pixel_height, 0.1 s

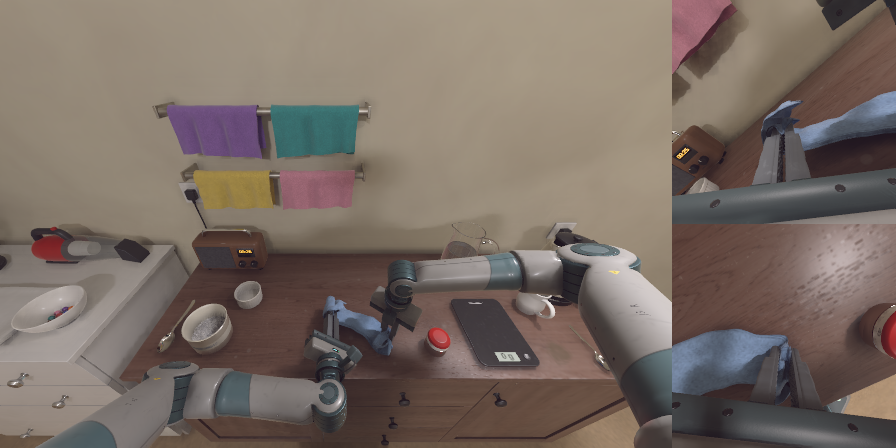R 159 677 369, -1 100 1, 79 1 -61, 15. L -14 624 417, 0 21 98, 84 53 -11, 4. Base. Head 0 35. Camera 801, 0 58 82, 100 0 0

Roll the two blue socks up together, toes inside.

R387334121500500499499 L332309178501504522501 B500500500 E499500
